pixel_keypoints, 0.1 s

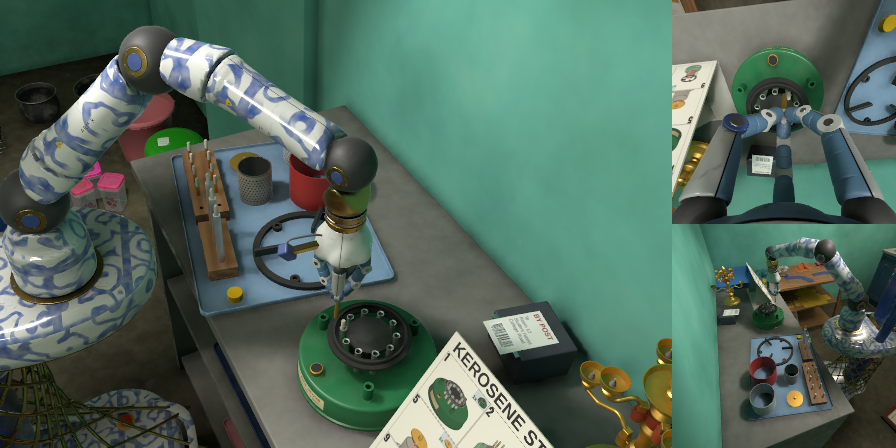R 5 104 1102, -6 73 68, 12 -67 73, 2, tips 0 -9 146, 8 4 146, -8 4 146. Base. Camera 1052, 4 -74 -68

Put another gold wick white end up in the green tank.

R516533500510619502512607499t500511494i486492490m515492490 B500500500
